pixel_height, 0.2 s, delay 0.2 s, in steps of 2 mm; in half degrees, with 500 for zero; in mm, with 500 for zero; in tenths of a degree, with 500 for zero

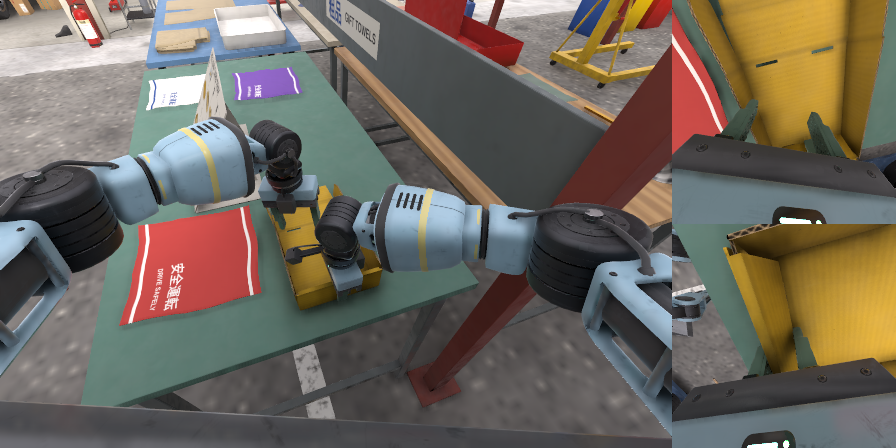R 7 574 328, -1 100 1, -33 -1 94, 26. L -82 509 457, 11 99 0, 99 -11 -10, 70. Base. Camera 1395, 0 75 67, 100 0 0

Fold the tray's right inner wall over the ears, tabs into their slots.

R339289410499500500491 L299222443 B500500500
